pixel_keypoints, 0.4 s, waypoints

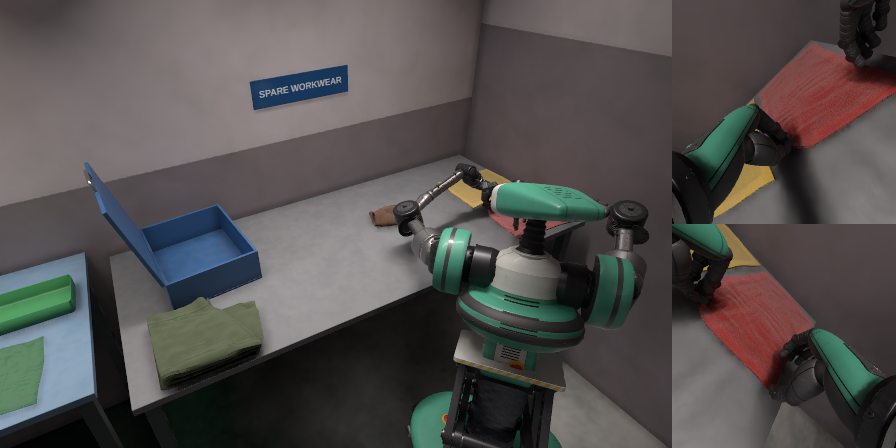R 705 -1 1672, 9 82 57, 78 -41 47, 48, tips 15 15 124, 21 78 125, 4 79 125, -13 79 122, -28 80 109. L 630 -73 1818, 14 81 58, -93 30 -20, 0, tips 14 -45 123, 21 -50 125, 5 -50 125, -12 -47 122, -28 -49 110. Base. Camera 1003, -4 -84 -55

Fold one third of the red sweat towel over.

R687462506677507507686498504t500500500i500500500m500500500r500500500l500500500 L651441504647479504651477504t506472485i499518491m500509495r500500500l500500500 B500500500
